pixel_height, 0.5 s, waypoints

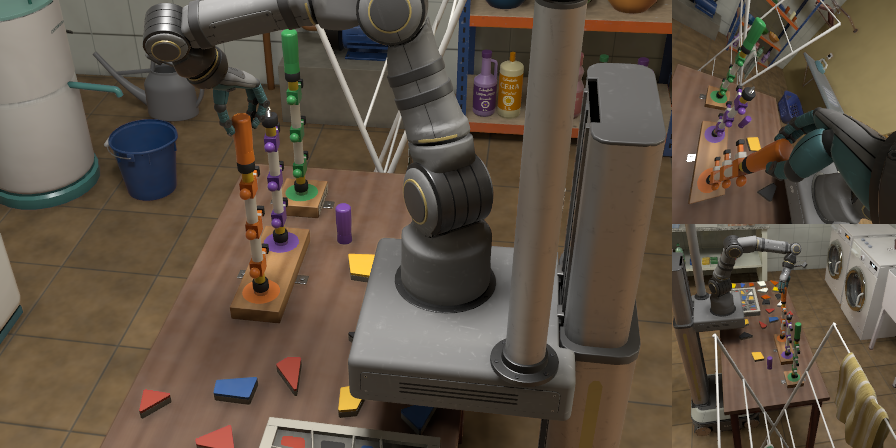R -178 703 1262, 0 100 0, 80 0 60, 26, tips 11 19 104, 20 57 105, 6 58 105. Base. Camera 1069, -3 58 81, 100 4 0

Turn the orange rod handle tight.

R241124364499399499505t502499500i500504500m500504500 B500500500
